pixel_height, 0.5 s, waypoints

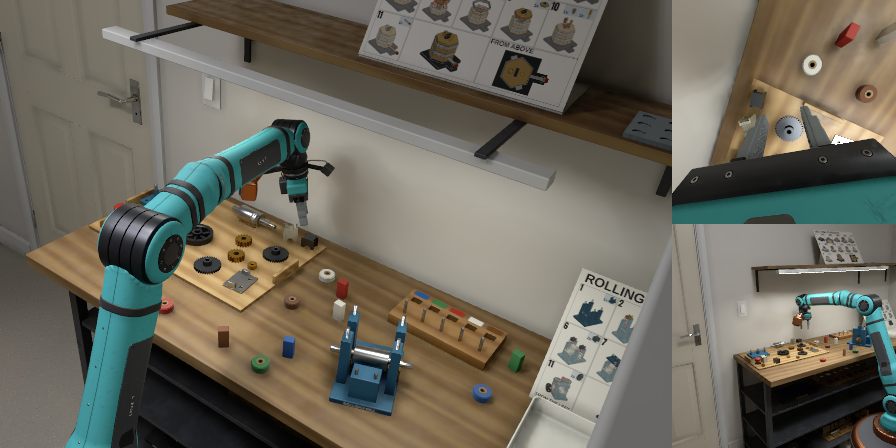R -6 867 1413, 22 98 0, 4 -1 -100, 45. Base. Camera 1014, 5 53 85, 100 -9 0

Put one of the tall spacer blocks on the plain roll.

R289214086501492495500 B500500500
